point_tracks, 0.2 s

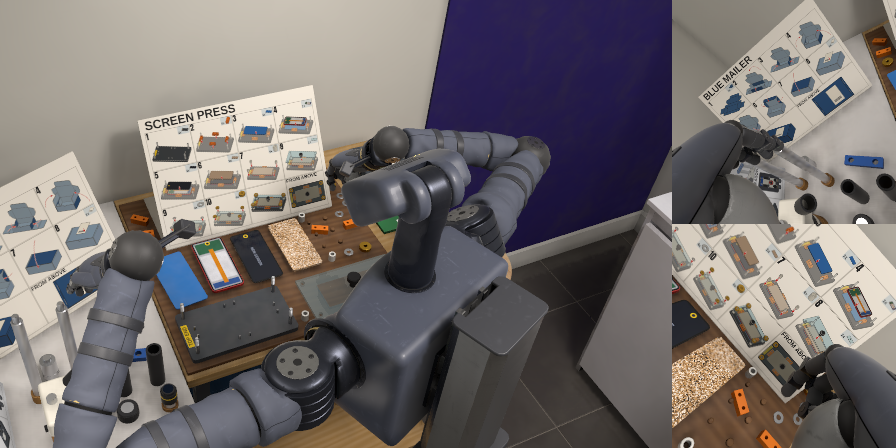R 15 -67 1743, -7 73 68, -67 -54 51, 35, tips 15 12 124, 15 81 125, 6 44 75, -10 40 67, -21 39 59. L -358 127 1274, -7 73 68, 74 50 -45, 96, tips 15 12 123, 21 -106 124, 4 -106 125, -13 -107 122, -28 -104 102. Base. Camera 1311, 7 -73 -68
0: (346.1, 150.1, 1.661)
1: (350.2, 199.3, 1.729)
2: (333.5, 186.3, 1.757)
3: (0.015, 0.012, 0.124)
4: (0.015, 0.081, 0.125)
5: (0.006, 0.044, 0.075)
6: (-0.010, 0.040, 0.067)
7: (-0.021, 0.039, 0.059)
10: (105.4, 249.5, 1.192)
11: (137.2, 321.1, 1.248)
12: (93.3, 282.3, 1.300)
13: (0.015, 0.012, 0.123)
14: (0.021, -0.106, 0.124)
15: (0.004, -0.106, 0.125)
16: (-0.013, -0.107, 0.122)
17: (-0.028, -0.104, 0.102)
base: (0.000, 0.000, 0.000)

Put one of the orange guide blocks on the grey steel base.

0: (348.7, 154.4, 1.689)
1: (349.8, 201.2, 1.760)
2: (338.5, 191.1, 1.782)
3: (0.015, 0.022, 0.124)
4: (0.015, 0.069, 0.125)
7: (-0.021, 0.039, 0.060)
10: (105.4, 249.5, 1.192)
11: (137.1, 321.2, 1.248)
12: (93.3, 282.4, 1.300)
